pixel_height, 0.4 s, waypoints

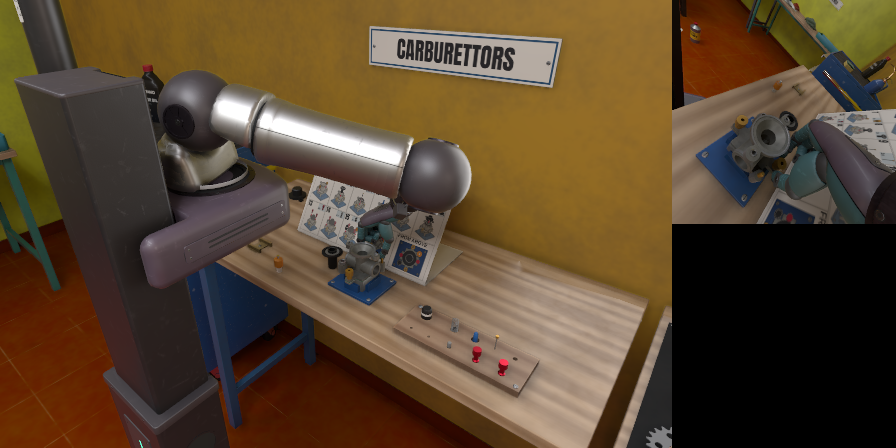R 78 590 921, 0 100 0, -90 0 43, 11, tips 15 28 124, 16 65 125, 7 44 73, -10 40 66, -21 40 59. Base. Camera 657, -1 48 87, 100 2 0

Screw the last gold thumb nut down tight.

R373252066500500500489t488509500i512491500m500500499r500500500l500500500 B500500500
